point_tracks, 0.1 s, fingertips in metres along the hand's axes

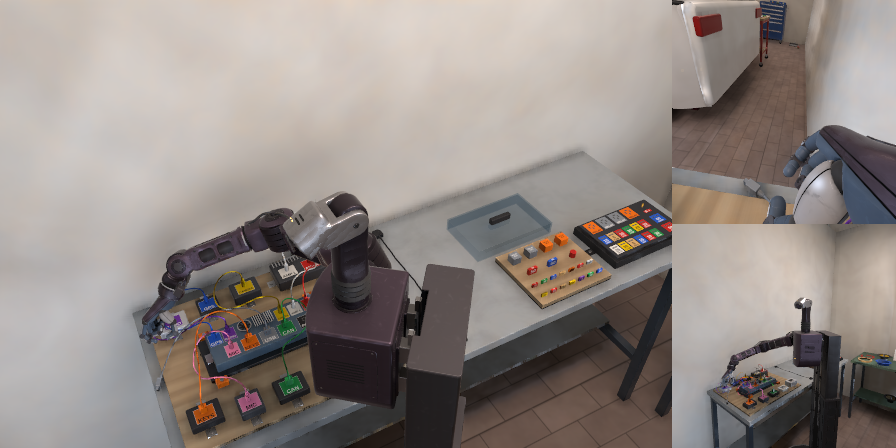R -427 292 1537, 24 95 19, -97 25 -5, 12, tips 14 22 90, 14 56 91, 5 36 62, -8 34 55, -18 33 50. Base. Camera 1311, -6 -75 -65
0: (147.6, 295.9, 1.514)
1: (168.4, 339.3, 1.538)
2: (155.7, 342.7, 1.537)
3 thumb: (0.014, 0.022, 0.090)
4 index: (0.014, 0.056, 0.091)
5 middle: (0.005, 0.036, 0.062)
6 ring: (-0.008, 0.034, 0.055)
7 little: (-0.018, 0.033, 0.050)
base: (0.000, 0.000, 0.000)

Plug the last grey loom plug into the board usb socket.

0: (137.6, 301.9, 1.493)
1: (160.4, 344.5, 1.522)
2: (149.1, 347.3, 1.525)
3 thumb: (0.014, 0.024, 0.090)
4 index: (0.014, 0.053, 0.090)
5 middle: (0.005, 0.036, 0.061)
6 ring: (-0.008, 0.034, 0.054)
7 little: (-0.018, 0.033, 0.049)
